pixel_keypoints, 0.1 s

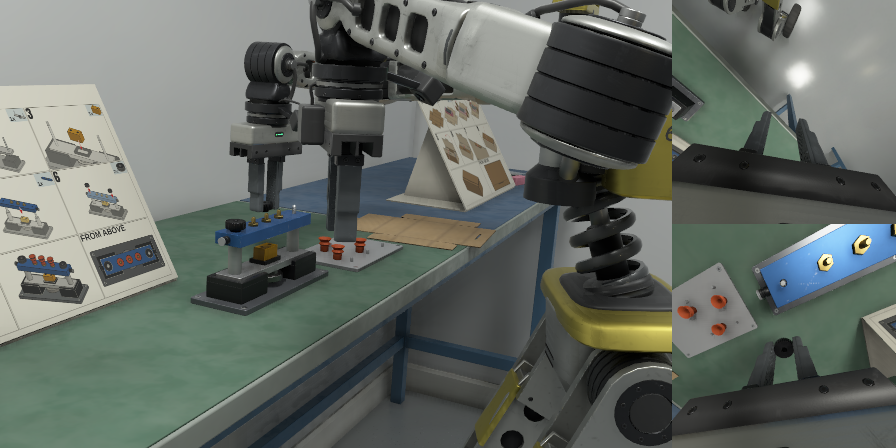R -109 -33 1185, -6 97 22, -62 14 -77, 25. L 5 0 752, -5 97 22, 17 22 -96, 36. Base. Camera 331, 5 -97 -22

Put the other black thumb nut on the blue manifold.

R438327480439446473432449488 L511312500 B500500500
